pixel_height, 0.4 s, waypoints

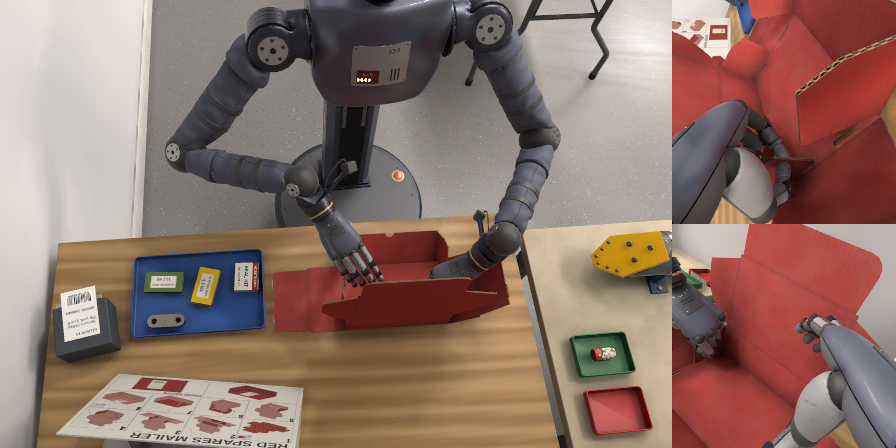R 107 1221 474, 44 88 -15, 39 -34 -86, 96, tips 14 -35 108, 21 128 109, 4 123 111, -14 119 110, -32 110 98. L 307 1348 427, 3 93 -36, 99 2 12, 0, tips 15 -36 106, 19 -50 107, 6 -46 60, -10 -43 56, -22 -42 51. Base. Camera 1383, 3 91 41, 100 -4 0

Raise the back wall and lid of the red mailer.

R360253156497508489500t501499498i501502498m500508496r502511494l501515486 L441295014503500500500t505482490i504515489m500501503r500500500l500500500 B500500500
